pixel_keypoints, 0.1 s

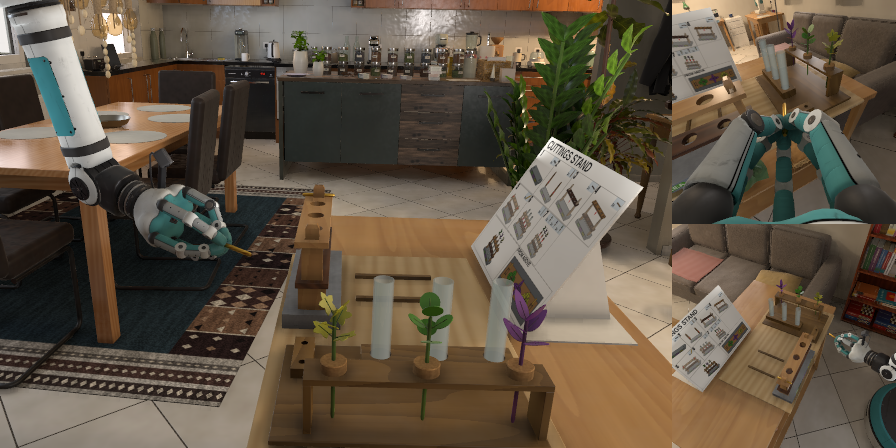R -177 28 873, 87 40 -29, -43 90 -4, 2, tips 0 -9 145, 9 -3 145, 5 8 146, -5 7 145, -8 -2 146. Base. Camera 475, 2 -95 -32

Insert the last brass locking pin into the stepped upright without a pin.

R323487501392512519388527517t499510494i488505492m491487490r508491493l513505492 B500500500
